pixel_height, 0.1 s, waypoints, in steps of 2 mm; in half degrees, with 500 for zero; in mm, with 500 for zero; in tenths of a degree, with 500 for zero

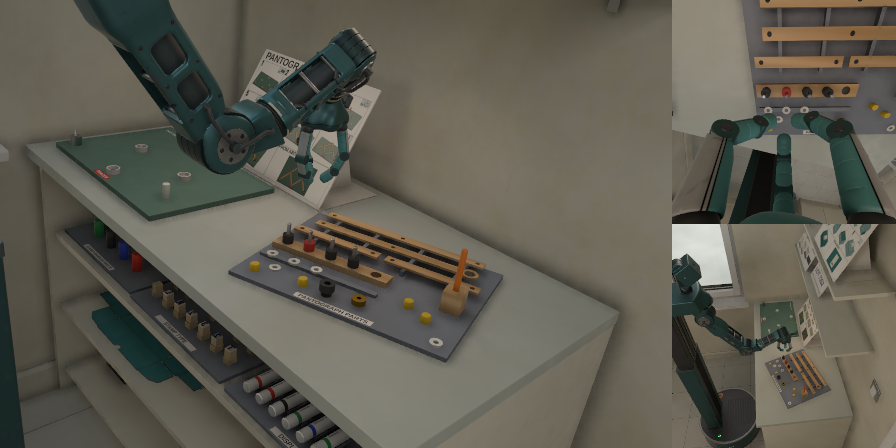R 11 434 1114, 0 100 0, 51 0 -86, 20, tips 0 -19 152, 16 9 152, -16 9 152. Base. Camera 1393, 5 43 90, 99 -12 0

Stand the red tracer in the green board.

R311193458500499500499t500500500i499499500m501499500
